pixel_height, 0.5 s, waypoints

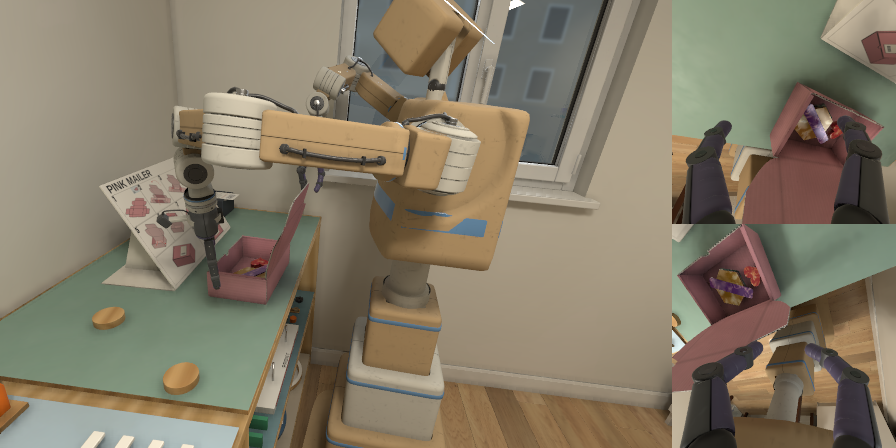R -52 284 985, -2 97 -26, 52 23 83, 49, tips 0 -33 146, 0 33 146. L -244 386 683, 3 97 24, -36 -22 91, 126, tips 0 72 147, 0 -71 147. Base. Camera 530, 3 37 93, 100 -8 0

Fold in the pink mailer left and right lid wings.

R307189240500500498501t500500500i500500500 L218260131498432483461t500483500i500524500 B500500500
